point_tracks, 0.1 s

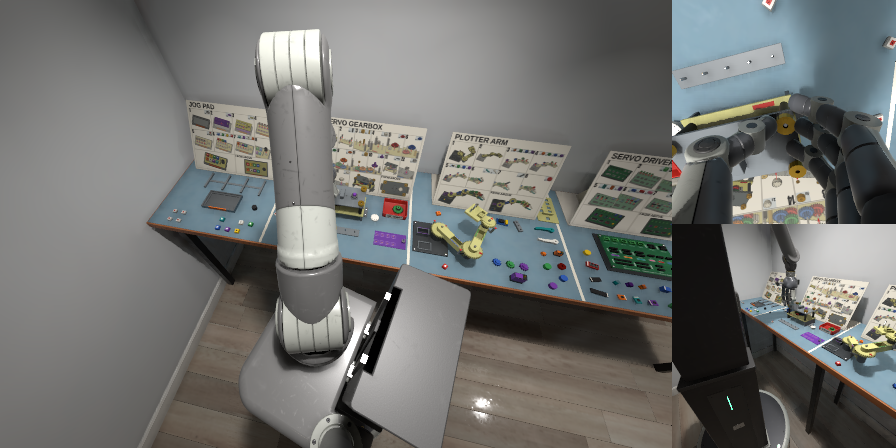R -57 -112 991, -3 55 84, -89 -40 23, 19, tips 0 -20 175, 30 13 177, 0 22 179, -30 14 176. Base. Head -64 56. Camera 873, 0 -56 -83
0: (319.8, 172.3, 0.890)
1: (324.8, 196.2, 0.986)
2: (316.0, 192.4, 0.995)
3: (0.000, -0.020, 0.175)
4: (0.030, 0.013, 0.177)
5: (0.000, 0.022, 0.179)
6: (-0.030, 0.014, 0.176)
base: (0.000, 0.000, 0.000)
head: (-1.117, 0.976)

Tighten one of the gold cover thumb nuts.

0: (319.2, 172.8, 0.889)
1: (321.9, 196.5, 0.985)
2: (318.4, 192.5, 0.996)
3: (0.000, -0.013, 0.173)
5: (0.000, 0.013, 0.177)
